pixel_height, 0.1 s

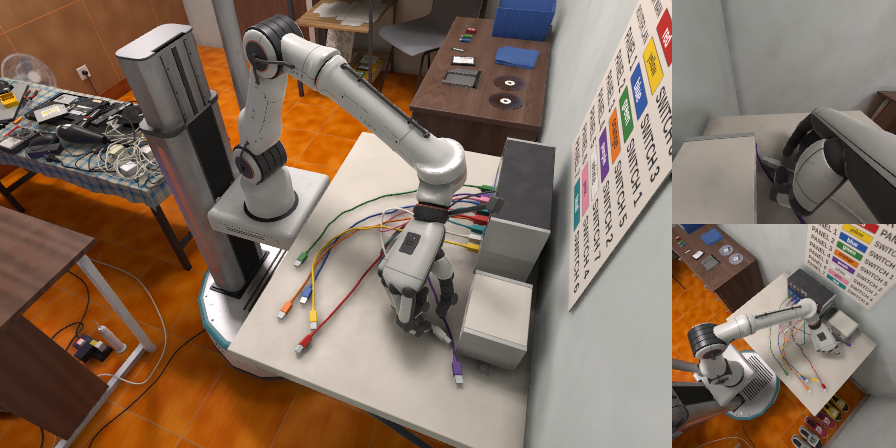R 148 678 372, 29 89 -36, -77 -1 -64, 9, tips 25 45 155, 25 88 157, 9 62 105, -14 57 94, -30 55 84. Base. Camera 698, -4 73 68, 100 5 0

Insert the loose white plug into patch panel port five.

R434324016500501499501t500500500i500500500m500500500r500500500l501500499 B500500500
